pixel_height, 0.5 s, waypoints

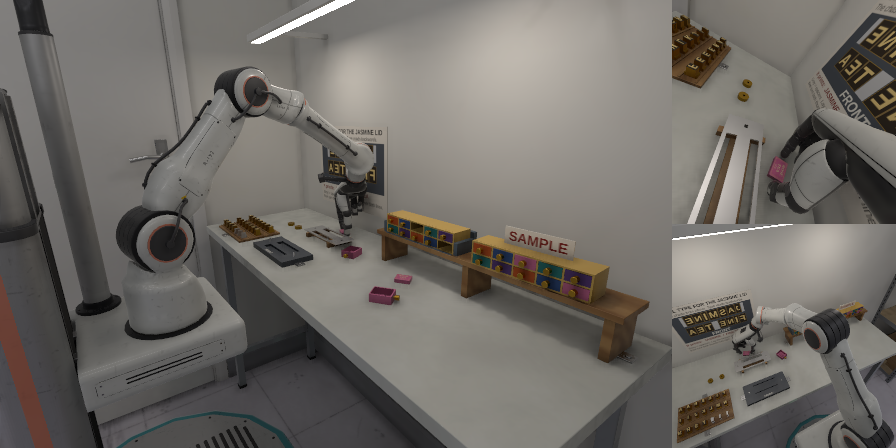R 16 383 1271, 0 100 2, -18 -2 98, 28, tips 21 32 176, 21 101 178, 9 62 105, -14 57 93, -30 55 85. Base. Camera 405, -1 28 96, 100 4 0

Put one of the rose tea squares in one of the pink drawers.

R344227020499499500487t500510500i500494500m500500500l500501499 B500500500
